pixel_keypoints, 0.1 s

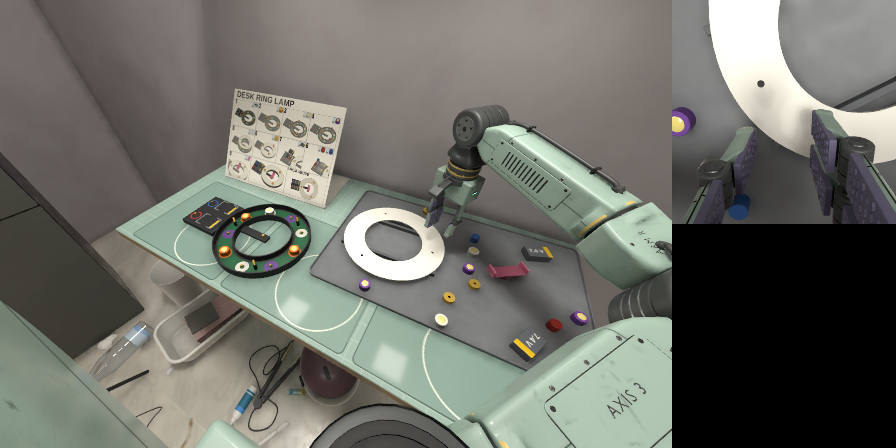R 262 1 636, -1 73 68, -56 -57 60, 38. Base. Head 28 43. Camera 520, 0 -73 -68

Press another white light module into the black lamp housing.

R647447480637518479619496485 B500500500
